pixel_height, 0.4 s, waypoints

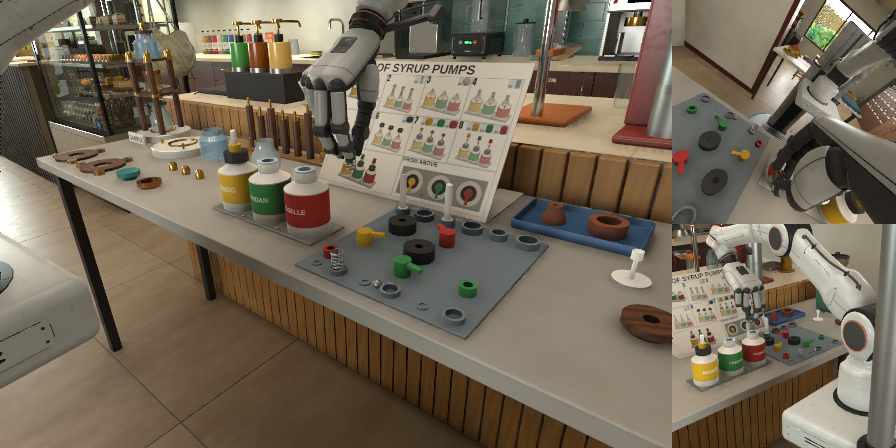R 16 194 749, 1 100 1, -67 1 -74, 9, tips 21 51 176, 34 83 178, 9 79 177, -14 58 82, -31 58 74. Base. Camera 338, -2 41 91, 100 4 0

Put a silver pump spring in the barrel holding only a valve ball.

R301125179499526501491t502509498i499494498m500498499r500502498l500500498 B500500500
